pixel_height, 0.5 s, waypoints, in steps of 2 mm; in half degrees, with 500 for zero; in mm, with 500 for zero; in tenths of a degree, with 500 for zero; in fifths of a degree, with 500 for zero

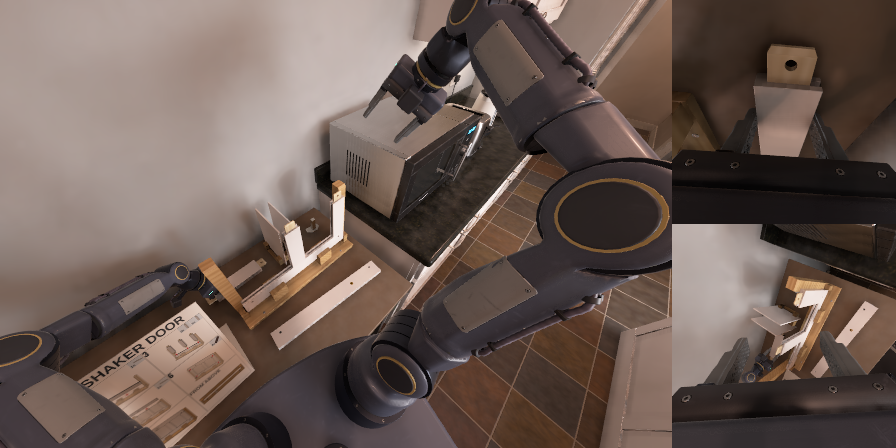R 109 232 502, -42 84 34, 81 52 -28, 80. L -418 798 383, 29 91 29, -71 0 71, 57. Base. Head -29 49. Camera 1597, 0 75 66, 100 0 0

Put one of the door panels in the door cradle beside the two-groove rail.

R368155658486521502456 L220279425501500501490 B500500500 E500500
